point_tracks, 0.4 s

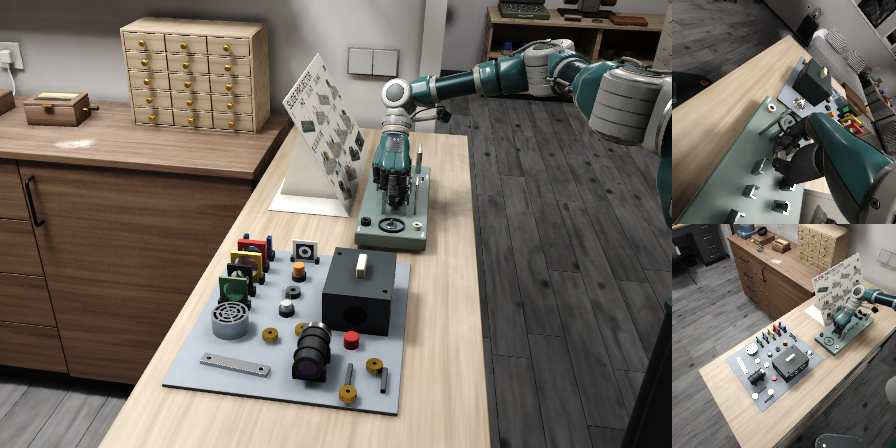R 133 -56 1397, -3 88 48, -15 47 -87, 6, tips 16 35 124, 25 54 125, 7 60 125, -10 43 56, -22 42 51. Base. Camera 695, 2 -87 -49
0: (399.6, 146.8, 1.340)
1: (395.6, 194.9, 1.409)
2: (394.8, 200.1, 1.386)
3: (0.016, 0.035, 0.124)
4: (0.025, 0.054, 0.125)
5: (0.007, 0.060, 0.125)
6: (-0.010, 0.043, 0.056)
7: (-0.022, 0.042, 0.051)
base: (0.000, 0.000, 0.000)

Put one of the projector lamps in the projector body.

0: (399.4, 144.0, 1.337)
1: (395.3, 192.9, 1.404)
2: (394.7, 196.8, 1.387)
3: (0.018, 0.063, 0.112)
4: (0.021, 0.042, 0.120)
5: (0.005, 0.045, 0.118)
6: (-0.011, 0.042, 0.056)
7: (-0.021, 0.041, 0.051)
